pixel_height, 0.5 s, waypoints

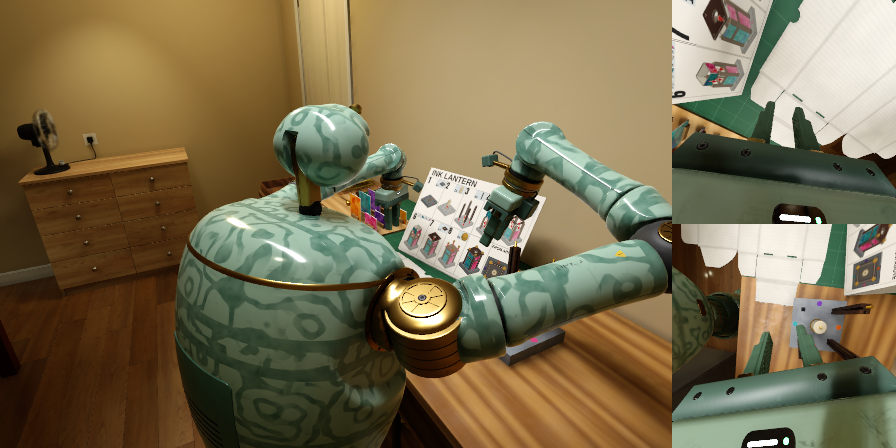R 301 380 796, -25 94 24, 74 3 68, 34. L 145 517 1214, 1 100 1, -69 1 -72, 26. Base. Camera 660, -2 39 92, 100 6 0

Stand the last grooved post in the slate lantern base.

R475219313487581545500 L391223142 B500500500
